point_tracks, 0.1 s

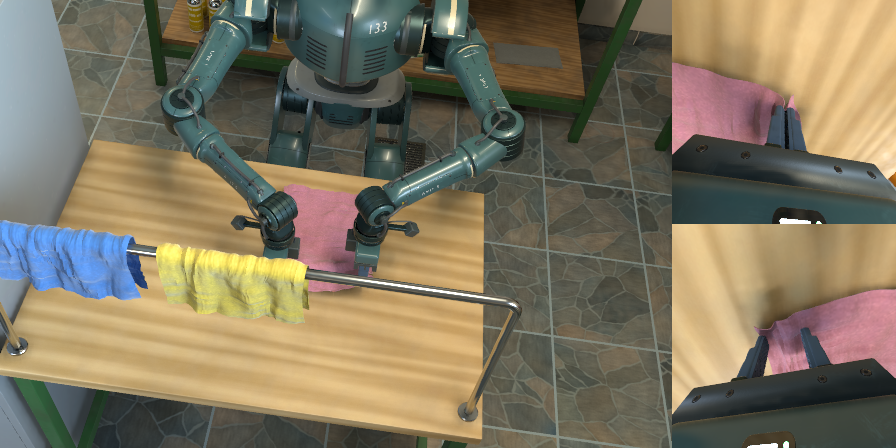R -125 103 1677, -6 61 79, 10 -78 62, 45. L 59 98 1664, -7 64 76, -11 76 -64, 2. Base. Camera 2210, 7 -61 -79
0: (276.7, 237.5, 1.583)
1: (274.1, 283.7, 1.657)
2: (278.7, 258.9, 1.697)
10: (368.6, 233.8, 1.572)
11: (362.1, 273.5, 1.657)
12: (363.1, 265.3, 1.671)
base: (0.000, 0.000, 0.000)

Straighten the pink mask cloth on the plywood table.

0: (276.8, 238.0, 1.587)
1: (274.5, 282.5, 1.664)
2: (278.6, 260.1, 1.700)
10: (368.5, 234.0, 1.572)
11: (362.0, 274.2, 1.656)
12: (363.0, 264.9, 1.672)
